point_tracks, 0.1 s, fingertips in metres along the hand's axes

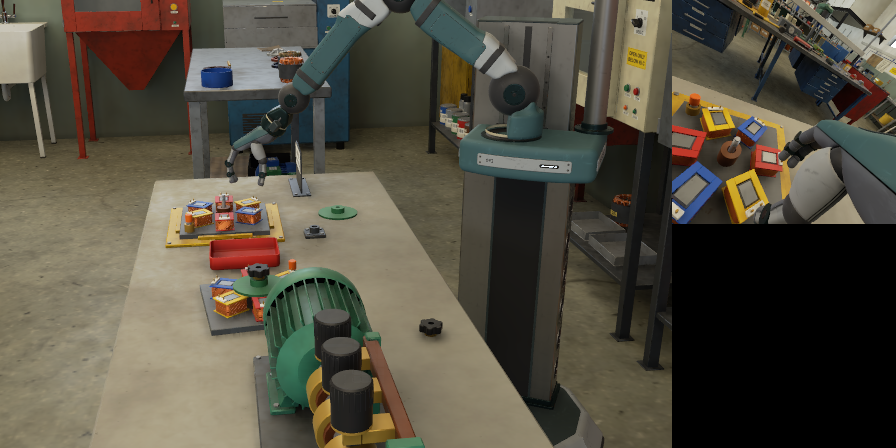R -222 -112 2059, -5 98 21, -93 -12 34, 61, tips 15 9 125, 21 85 125, 4 85 125. Base. Camera 681, -1 -94 -33
0: (247.1, 129.8, 2.035)
1: (260.6, 179.6, 2.045)
2: (231.4, 176.4, 2.073)
3 thumb: (0.015, 0.009, 0.125)
4 index: (0.021, 0.085, 0.125)
5 middle: (0.004, 0.085, 0.125)
base: (0.000, 0.000, 0.000)

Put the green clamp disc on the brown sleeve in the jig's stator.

0: (272.6, 130.3, 2.044)
1: (287.0, 179.6, 2.059)
2: (257.4, 176.6, 2.086)
